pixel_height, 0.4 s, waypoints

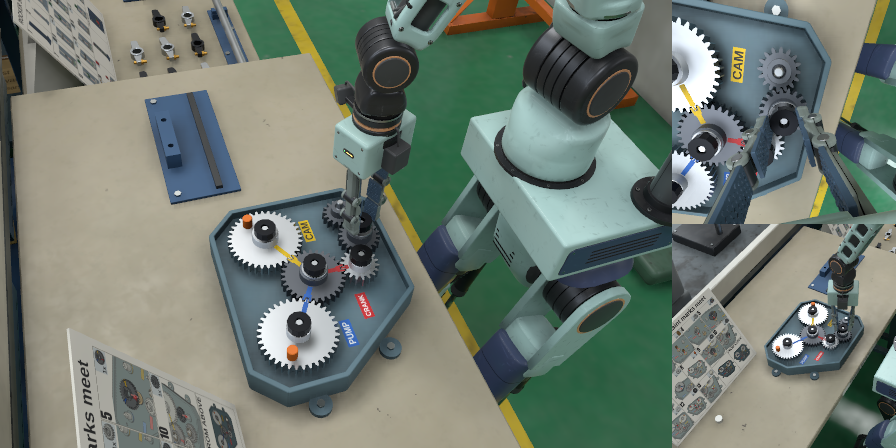R 90 726 652, 0 100 1, 71 0 70, 31. Base. Camera 828, 5 75 65, 100 -7 0

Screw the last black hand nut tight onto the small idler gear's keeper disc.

R362212101500500500515
